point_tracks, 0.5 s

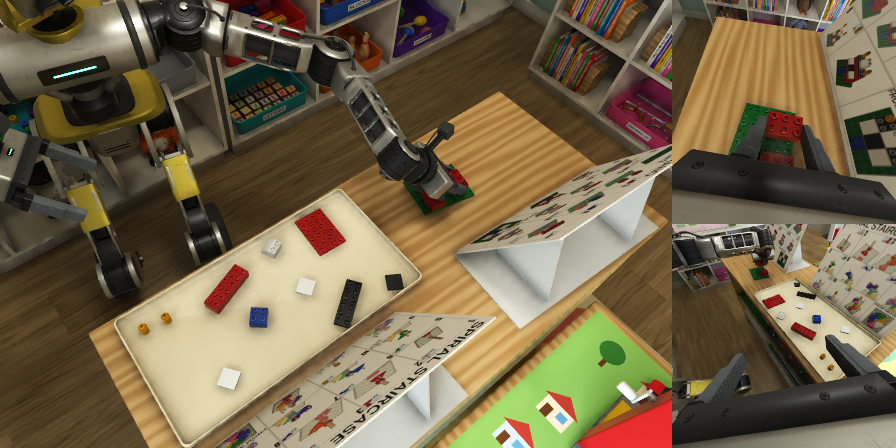R -401 -58 815, 79 29 53, 20 71 -68, 110. L 246 -93 1082, 64 11 76, 43 77 -47, 46. Camera 902, 4 -55 -83
0: (-5.2, 159.6, 0.751)
1: (87.0, 161.0, 0.859)
2: (75.9, 215.2, 0.770)
10: (422.5, 167.8, 0.991)
11: (460.4, 190.2, 1.066)
12: (443.4, 167.3, 1.098)

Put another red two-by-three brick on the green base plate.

0: (-5.2, 159.5, 0.750)
1: (87.0, 160.9, 0.859)
2: (75.9, 215.1, 0.770)
10: (421.4, 171.8, 1.000)
11: (457.7, 192.0, 1.078)
12: (443.4, 172.6, 1.105)
